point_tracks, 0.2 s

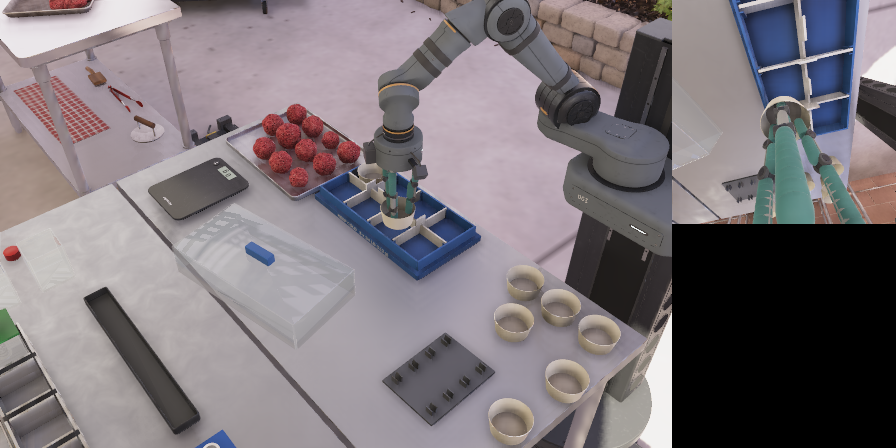R 137 -33 1513, 6 75 66, 37 -63 69, 38. Base. Camera 1092, -5 -75 -66
0: (397.1, 164.5, 1.434)
1: (392.8, 216.2, 1.493)
2: (400.8, 200.2, 1.533)
base: (0.000, 0.000, 0.000)

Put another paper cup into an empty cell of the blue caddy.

0: (382.6, 150.6, 1.463)
1: (378.6, 201.9, 1.523)
2: (386.8, 186.5, 1.563)
